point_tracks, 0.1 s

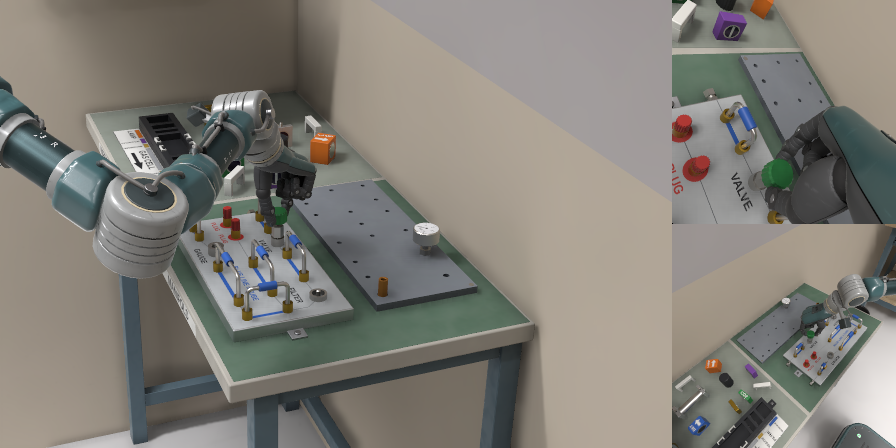R -90 -17 1743, -3 90 44, 56 -35 75, 12, tips 14 28 124, 18 66 125, 7 44 64, -10 41 57, -21 41 52. Base. Camera 840, 2 -89 -45
0: (277.8, 140.5, 1.690)
1: (271.2, 215.8, 1.731)
2: (283.6, 208.6, 1.755)
3: (0.014, 0.028, 0.124)
4: (0.018, 0.066, 0.125)
5: (0.007, 0.044, 0.064)
6: (-0.010, 0.041, 0.057)
7: (-0.021, 0.041, 0.052)
base: (0.000, 0.000, 0.000)

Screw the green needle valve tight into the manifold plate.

0: (277.6, 140.9, 1.690)
1: (271.6, 213.6, 1.739)
2: (283.0, 211.1, 1.748)
3: (0.022, 0.056, 0.114)
4: (0.020, 0.037, 0.114)
6: (-0.011, 0.042, 0.056)
7: (-0.021, 0.041, 0.051)
